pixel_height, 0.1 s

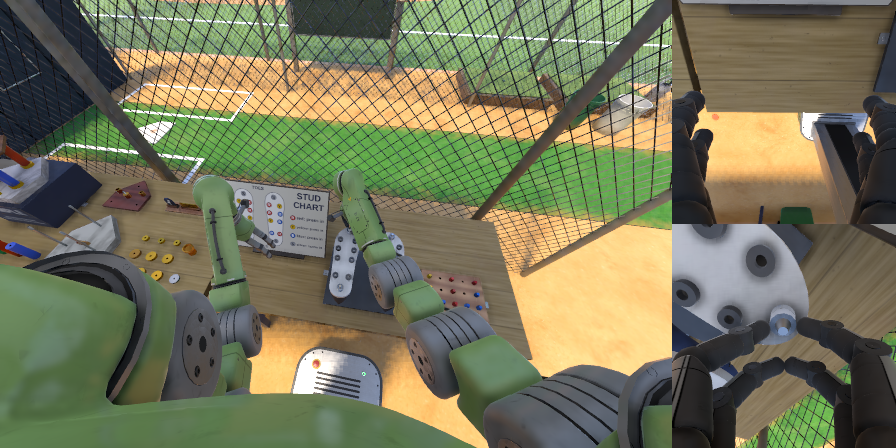R 69 723 483, 12 99 6, -45 0 89, 21, tips 17 -19 145, 18 18 145, -18 7 142, -18 -7 142. L -281 636 347, 0 100 0, 98 0 -18, 126, tips 18 74 147, 18 -74 147, -18 -74 147, -18 74 147. Base. Camera 921, 0 83 56, 100 0 0

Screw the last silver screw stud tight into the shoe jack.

R353223217500494500499t500501500i500499500m500503501r500497501 L248245286500500500500 B500500500
